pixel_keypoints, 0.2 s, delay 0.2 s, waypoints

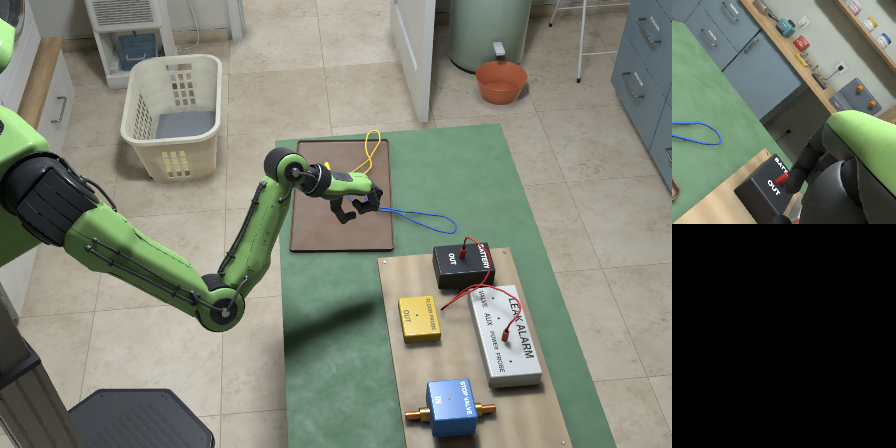R 55 -16 1607, 31 74 60, 89 -44 8, 11, tips 18 29 106, 18 65 108, 7 43 74, -10 40 66. Base. Camera 1336, -3 -70 -72

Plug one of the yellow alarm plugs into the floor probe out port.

R505411514514485513530473513i500501500m500500500r500500500 B500500500
